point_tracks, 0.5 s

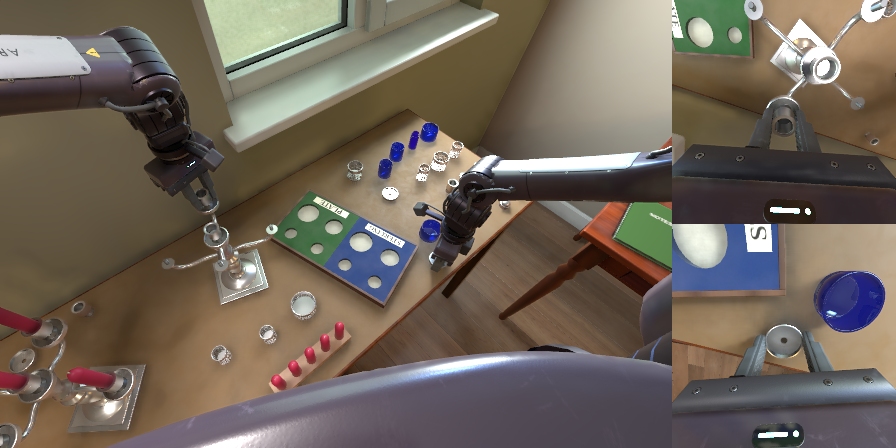R 259 86 788, 0 56 83, 48 -73 49, 46. L -263 -53 624, 0 55 83, -57 68 -46, 26. Base. Camera 1498, 0 -55 -83
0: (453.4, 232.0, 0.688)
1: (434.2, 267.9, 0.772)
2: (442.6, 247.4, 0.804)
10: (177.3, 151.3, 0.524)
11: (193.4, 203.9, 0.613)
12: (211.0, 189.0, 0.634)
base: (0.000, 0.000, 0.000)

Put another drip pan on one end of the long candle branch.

0: (453.5, 232.0, 0.688)
1: (434.9, 266.4, 0.774)
2: (442.0, 248.9, 0.802)
10: (177.5, 150.8, 0.524)
11: (196.1, 206.8, 0.609)
12: (208.4, 185.9, 0.638)
